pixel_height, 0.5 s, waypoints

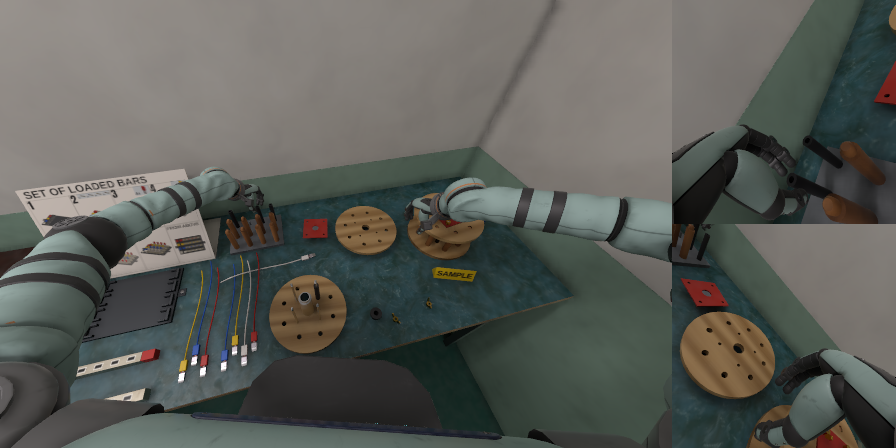R 225 490 417, 0 100 0, -29 0 96, 42, tips 13 12 105, 20 66 105, 6 67 106. L -279 560 557, 0 100 0, -24 0 -97, 25, tips 13 -21 104, 20 -58 105, 5 -58 105. Base. Head 3 49. Camera 662, 0 76 65, 100 0 0

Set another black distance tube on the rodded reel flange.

R414223172500500500501t500499500i500500500m500500500 L257209084500500500501t500501501i500500500m500500500 B500500500
